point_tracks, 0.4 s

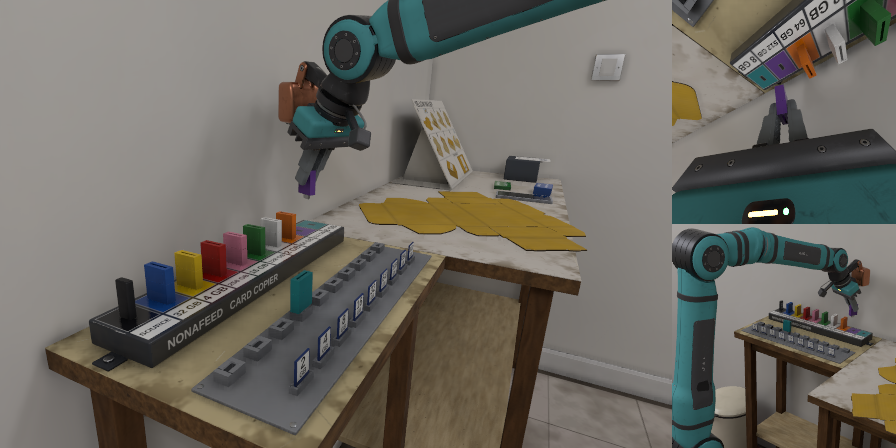R -49 -82 709, -37 71 59, -73 17 -66, 11. Camera 258, 4 -96 -29
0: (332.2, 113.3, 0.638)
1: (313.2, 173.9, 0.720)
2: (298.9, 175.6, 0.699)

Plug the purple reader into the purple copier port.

0: (331.2, 142.0, 0.673)
1: (302.1, 198.6, 0.738)
2: (295.8, 200.8, 0.720)
